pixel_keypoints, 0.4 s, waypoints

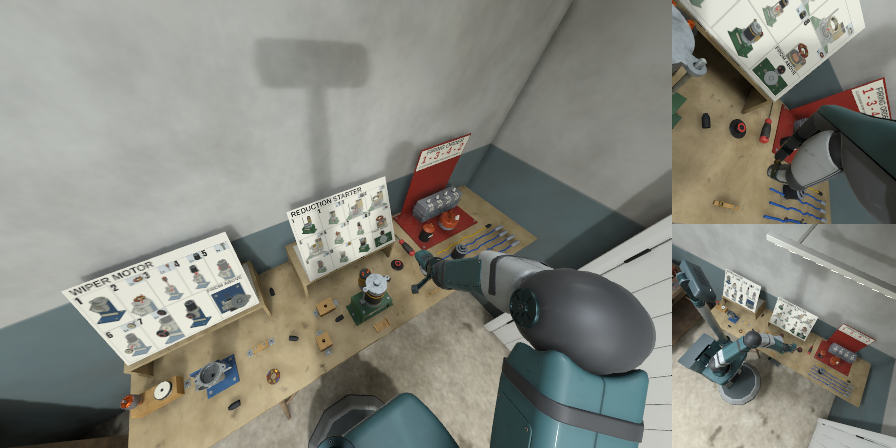R 319 168 815, 31 56 77, -17 -76 63, 0, tips 15 37 124, 16 58 125, 7 44 65. Base. Head 62 50. Camera 961, 0 -64 -77

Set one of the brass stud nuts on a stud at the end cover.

R559547451563572461560564461t501505499i501496499m500500501 B500500500
